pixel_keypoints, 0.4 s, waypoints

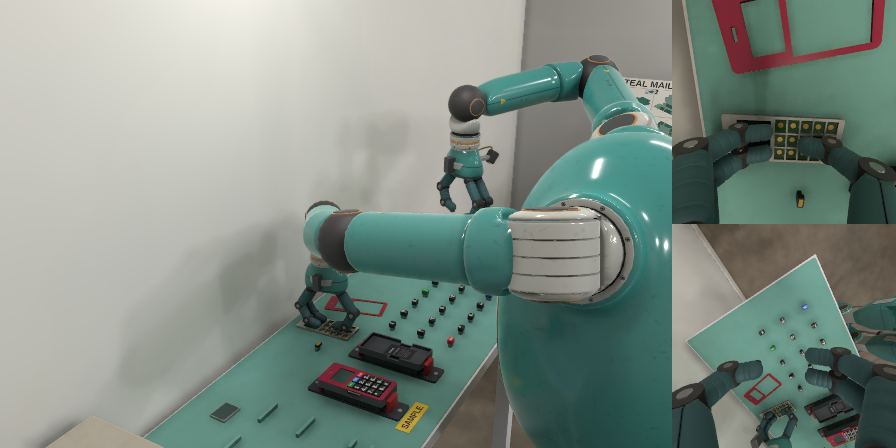R 258 -17 1492, 2 92 38, 52 32 -79, 40, tips 0 -29 129, 12 28 130, -12 28 130. L -15 208 1451, 3 92 39, 87 17 -47, 23, tips 0 22 129, 12 -19 130, -12 -19 130. Base. Camera 1555, -2 -92 -39

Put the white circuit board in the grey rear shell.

R626403500613479502634494498t500500500i500500500m500500500 L495553480504637483491632479t500495499i500503499m500502499
